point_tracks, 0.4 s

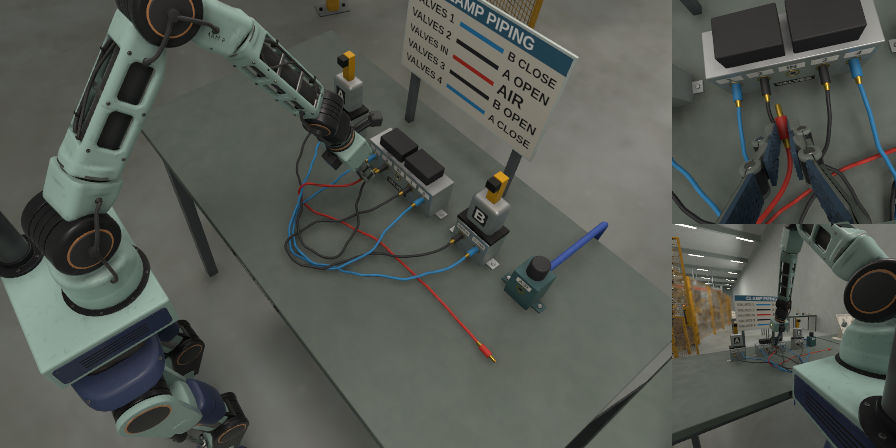R 65 -119 1199, 32 30 90, 66 61 -43, 12. Base. Camera 1008, 0 -59 -81
0: (348.0, 149.7, 1.091)
1: (358.6, 167.7, 1.206)
2: (368.1, 175.7, 1.192)
base: (0.000, 0.000, 0.000)

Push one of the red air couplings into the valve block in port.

0: (359.7, 159.0, 1.132)
1: (372.3, 178.1, 1.242)
2: (377.7, 183.2, 1.233)
